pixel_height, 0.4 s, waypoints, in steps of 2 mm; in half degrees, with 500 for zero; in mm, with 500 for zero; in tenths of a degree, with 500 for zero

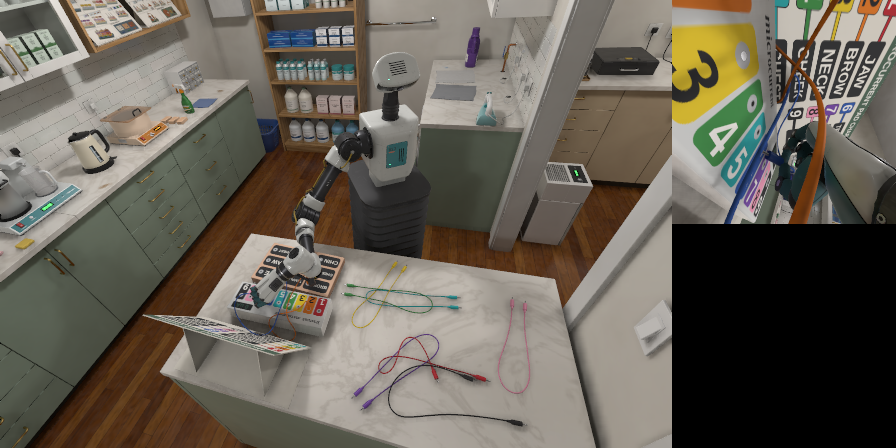R -373 931 658, -79 56 24, -28 0 -96, 0, tips 17 39 105, 20 54 108, 7 45 63, -10 43 56, -22 42 51. Base. Camera 1898, -6 68 73, 100 9 0

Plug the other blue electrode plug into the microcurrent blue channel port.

R255296482500500500501t502511494i501489493m500500500r500499500l501500500 B500501500
